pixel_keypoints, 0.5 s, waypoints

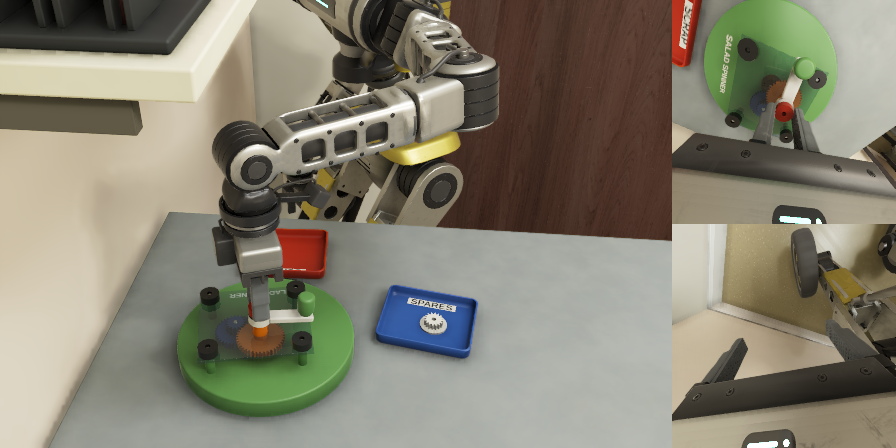R -93 -11 1873, 0 82 58, 45 51 -73, 110. L -97 97 872, 0 82 58, 27 56 -78, 24. Base. Camera 1532, 0 -82 -58

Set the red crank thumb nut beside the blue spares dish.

R463436500454475500475512500 L415497500430616519415614482 B500500500
